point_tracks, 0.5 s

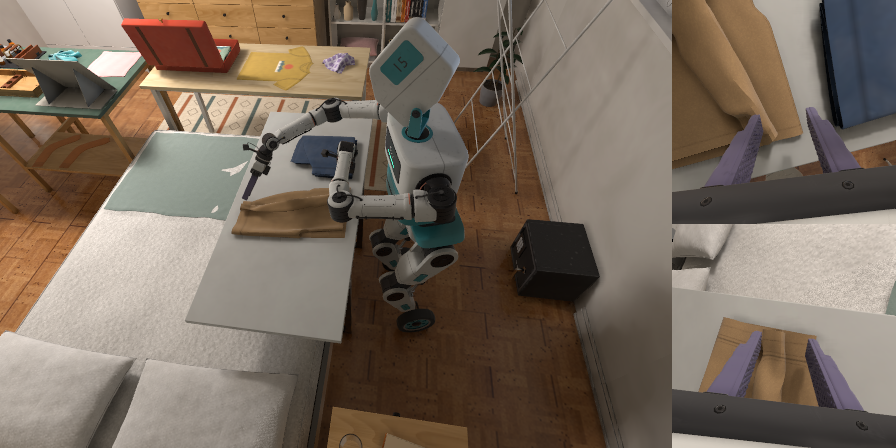R -392 -128 1614, -46 83 30, -4 -36 93, 55. L 23 -179 1633, -6 40 91, 16 -90 41, 55. Base. Camera 2039, -4 -60 -80
0: (256.6, 169.9, 1.577)
1: (244.1, 196.3, 1.579)
2: (247.4, 191.4, 1.649)
10: (342.5, 168.3, 1.523)
11: (341.6, 175.7, 1.648)
12: (338.9, 190.1, 1.618)
base: (0.000, 0.000, 0.000)

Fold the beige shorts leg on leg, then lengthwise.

0: (257.3, 160.8, 1.552)
1: (244.0, 187.6, 1.557)
2: (249.2, 182.1, 1.634)
10: (342.2, 162.0, 1.490)
11: (341.4, 169.3, 1.617)
12: (336.7, 185.0, 1.583)
